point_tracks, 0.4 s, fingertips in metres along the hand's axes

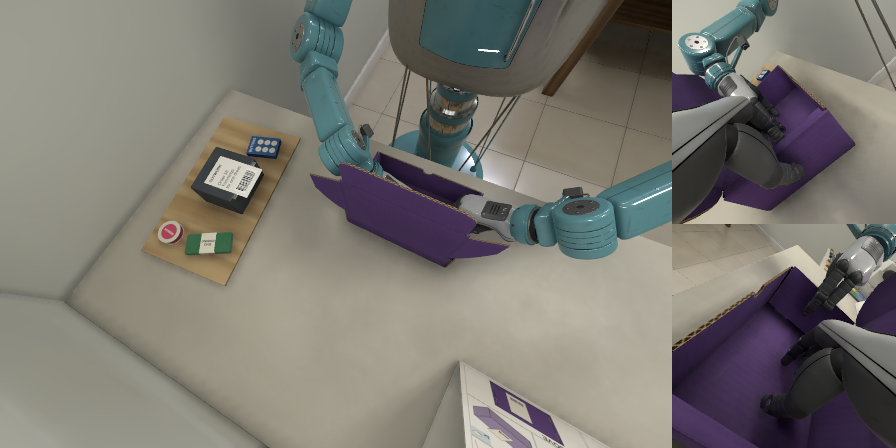R 136 -35 691, 13 31 94, 86 43 -27, 30, tips 15 17 124, 15 80 125, 6 44 73. L 258 -1 626, -3 29 96, 87 49 -12, 14, tips 15 -26 125, 16 -62 125, 6 -47 72. Base. Camera 657, -10 -37 -93
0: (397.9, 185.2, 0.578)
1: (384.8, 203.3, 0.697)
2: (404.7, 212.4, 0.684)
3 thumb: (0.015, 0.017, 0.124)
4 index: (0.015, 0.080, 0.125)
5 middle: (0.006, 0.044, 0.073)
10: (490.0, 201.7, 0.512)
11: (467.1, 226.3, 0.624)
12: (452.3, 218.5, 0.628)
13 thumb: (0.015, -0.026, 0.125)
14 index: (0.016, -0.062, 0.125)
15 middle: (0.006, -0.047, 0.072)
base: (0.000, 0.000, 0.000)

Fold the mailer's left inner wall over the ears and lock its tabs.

0: (396.8, 187.4, 0.589)
1: (382.8, 203.7, 0.709)
2: (403.4, 213.4, 0.696)
3 thumb: (0.015, 0.014, 0.125)
10: (494.8, 203.9, 0.508)
11: (465.9, 225.4, 0.622)
12: (457.2, 220.7, 0.624)
13 thumb: (0.016, -0.032, 0.124)
15 middle: (0.006, -0.047, 0.069)
